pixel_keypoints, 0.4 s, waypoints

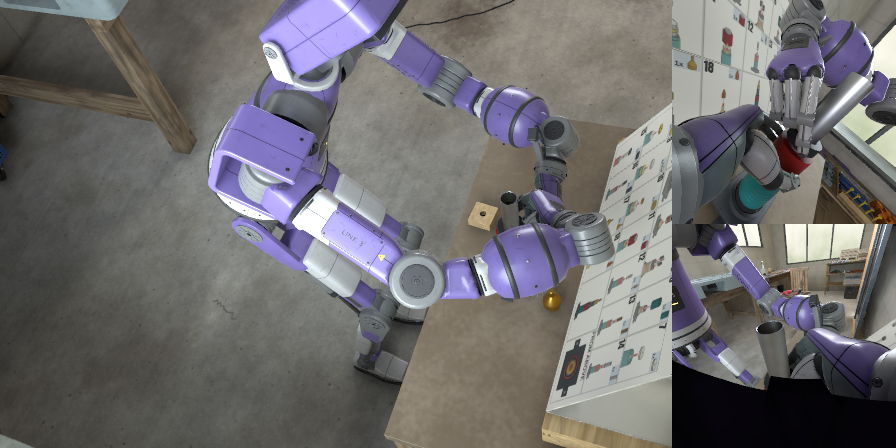R 337 2 1531, -43 38 82, 16 -86 48, 31, tips 15 14 125, 15 78 126, 7 43 74, -10 40 66. L 348 24 1573, -71 68 19, -48 -67 56, 54, tips 15 -13 124, 24 -82 125, 6 -81 126, -10 -43 55. Base. Camera 1527, -23 -52 -82

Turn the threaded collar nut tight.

R713480492671512504679490496t501519497i502480496m500500497r500500497 L723454500667502498686532503t502476496i499511499m500510499r500501501 B500499500
